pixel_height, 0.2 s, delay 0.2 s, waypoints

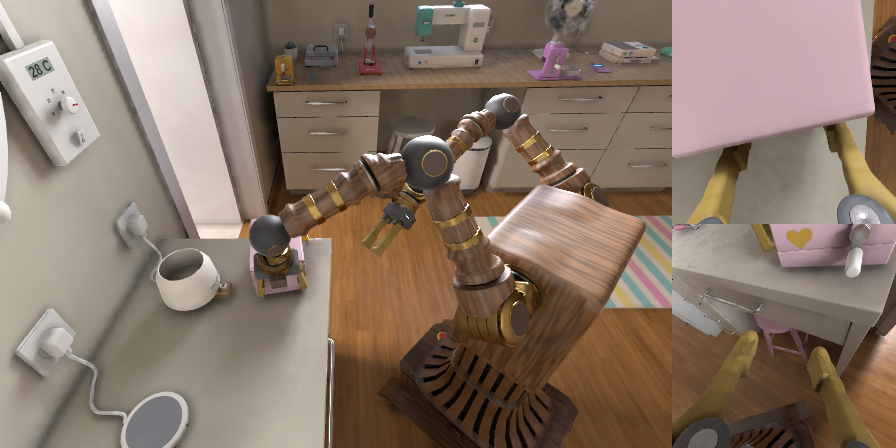R 82 616 625, -63 57 -53, -30 45 84, 56. L -135 605 491, -5 97 25, 98 1 17, 78. Camera 654, -1 65 76, 100 2 0

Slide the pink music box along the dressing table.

R361245038506499527496 L282273099501497499499
